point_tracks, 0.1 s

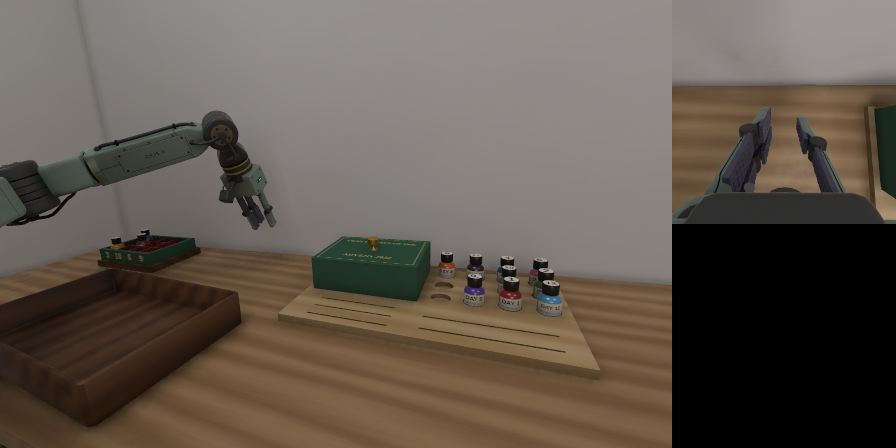R -185 -12 837, 24 75 62, 92 4 -40, 33. Base. Camera 293, -6 -97 -23
0: (243.4, 179.3, 0.763)
1: (254.2, 218.1, 0.847)
2: (271.3, 218.8, 0.826)
base: (0.000, 0.000, 0.000)

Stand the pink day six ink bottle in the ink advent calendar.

0: (243.3, 179.3, 0.763)
1: (254.2, 218.1, 0.847)
2: (271.2, 218.7, 0.826)
base: (0.000, -0.007, 0.000)
